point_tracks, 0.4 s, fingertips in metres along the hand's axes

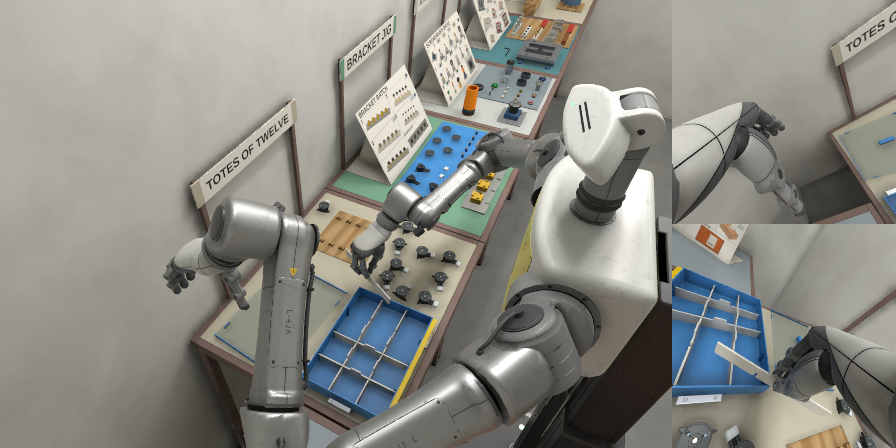R 87 132 1325, -2 75 66, -87 32 -39, 0, tips 17 42 135, 26 58 136, 7 58 135, -10 45 64. L -208 112 813, 3 71 70, 91 27 -32, 104, tips 9 10 133, 25 -112 135, 6 -113 135, -11 -113 131. Base. Camera 1133, -3 -71 -70
0: (369.1, 239.0, 1.245)
1: (369.0, 268.7, 1.328)
2: (363.0, 271.2, 1.321)
3 thumb: (0.017, 0.042, 0.135)
4 index: (0.026, 0.058, 0.136)
5 middle: (0.007, 0.058, 0.135)
6 ring: (-0.010, 0.045, 0.064)
10: (198.3, 239.9, 0.729)
11: (244.9, 299.1, 0.793)
12: (185.6, 276.8, 0.832)
13 thumb: (0.009, 0.010, 0.133)
14 index: (0.025, -0.112, 0.135)
15 middle: (0.006, -0.113, 0.135)
16 ring: (-0.011, -0.113, 0.131)
base: (0.000, 0.000, 0.000)

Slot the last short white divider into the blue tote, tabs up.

0: (381.0, 268.4, 1.174)
1: (381.2, 298.1, 1.257)
2: (377.2, 302.8, 1.244)
3 thumb: (0.017, 0.049, 0.133)
4 index: (0.025, 0.054, 0.135)
5 middle: (0.007, 0.055, 0.134)
10: (197.9, 240.2, 0.729)
11: (244.6, 299.4, 0.793)
12: (185.4, 277.0, 0.832)
